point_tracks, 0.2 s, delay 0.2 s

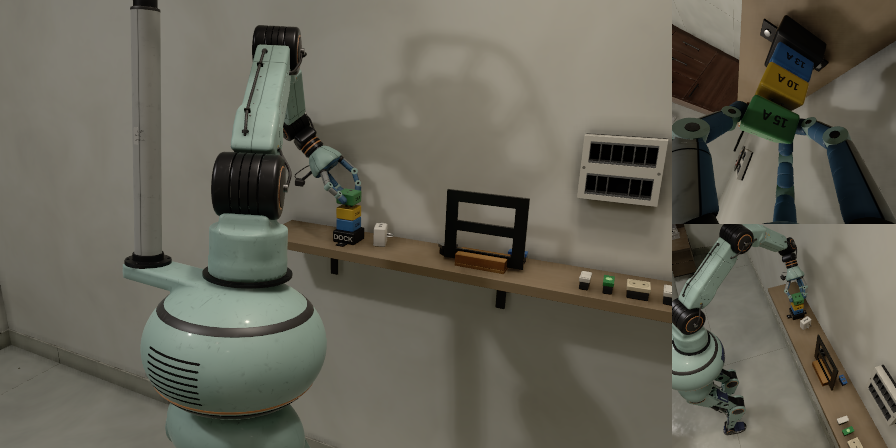R 41 -84 1596, 64 76 -5, 46 -33 82, 40, tips 0 -53 147, 11 10 147, -13 10 148. Base. Camera 533, -1 -95 -30
0: (321.9, 158.8, 1.602)
1: (345.3, 195.5, 1.571)
2: (354.9, 189.1, 1.621)
3: (0.000, -0.053, 0.147)
4: (0.011, 0.010, 0.147)
5: (-0.013, 0.010, 0.148)
base: (0.000, 0.000, 0.000)

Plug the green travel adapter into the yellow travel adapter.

0: (321.6, 162.4, 1.604)
1: (346.2, 198.3, 1.580)
2: (353.3, 193.5, 1.617)
3: (0.000, -0.020, 0.140)
4: (0.013, -0.011, 0.142)
5: (-0.008, -0.012, 0.139)
